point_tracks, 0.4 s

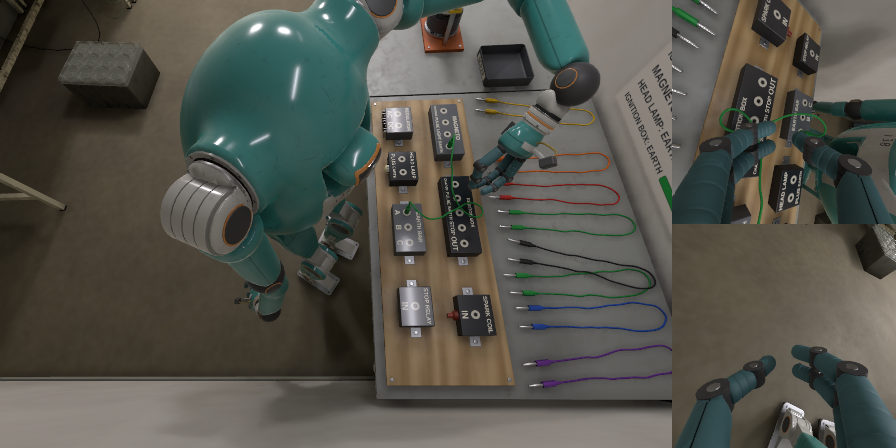R -330 254 1229, -50 -9 86, 6 -100 -7, 17, tips 0 -18 145, 12 16 146, -12 16 146. L 312 -86 703, -46 68 57, -82 -8 -56, 17, tips 0 17 145, 12 -17 146, -12 -16 147. Base. Camera 1580, -5 -36 -93
0: (257.8, 299.0, 1.126)
1: (248.2, 294.4, 1.231)
2: (248.6, 285.0, 1.228)
3: (0.000, -0.018, 0.145)
4: (0.012, 0.016, 0.146)
5: (-0.012, 0.016, 0.146)
10: (521.9, 137.7, 0.634)
11: (473.4, 182.1, 0.693)
12: (483.1, 184.6, 0.714)
13: (0.000, 0.017, 0.145)
14: (0.012, -0.017, 0.146)
15: (-0.012, -0.016, 0.147)
base: (0.000, 0.000, 0.000)

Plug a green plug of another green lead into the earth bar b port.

0: (257.8, 298.9, 1.126)
1: (248.2, 294.4, 1.231)
2: (248.5, 284.9, 1.228)
3: (0.000, -0.017, 0.145)
4: (0.012, 0.016, 0.147)
5: (-0.012, 0.016, 0.147)
10: (547.2, 144.5, 0.603)
11: (500.3, 191.1, 0.682)
12: (507.1, 185.4, 0.704)
13: (0.000, 0.018, 0.145)
14: (0.012, -0.017, 0.147)
15: (-0.012, -0.017, 0.147)
